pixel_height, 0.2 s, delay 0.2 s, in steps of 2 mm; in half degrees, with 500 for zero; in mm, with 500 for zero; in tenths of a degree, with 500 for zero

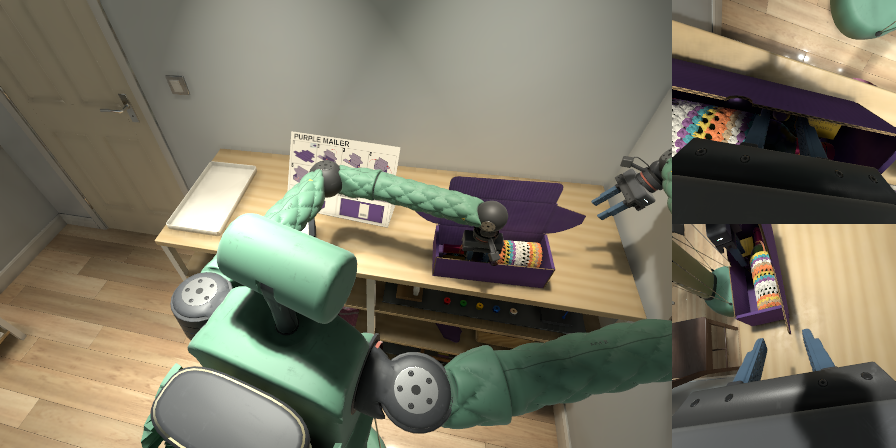R 721 844 788, -57 82 7, 18 3 98, 50. L 382 1011 738, 0 100 0, -98 0 18, 36. Base. Camera 1902, -5 74 68, 100 7 0

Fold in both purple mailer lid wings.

R599208529 L475240493498488498504 B500500500
